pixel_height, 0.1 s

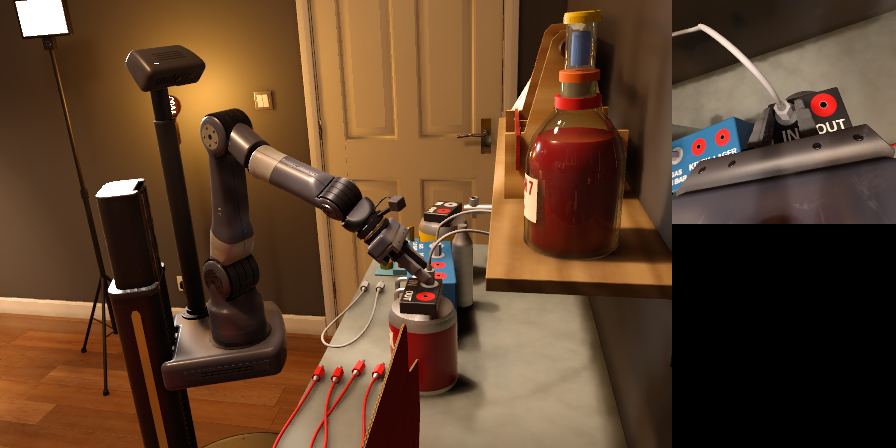R 138 505 1092, 71 68 -20, -26 -1 -97, 32. Base. Camera 733, -3 34 94, 100 8 0

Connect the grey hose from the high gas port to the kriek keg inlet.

R424271229500500500501 B500500500
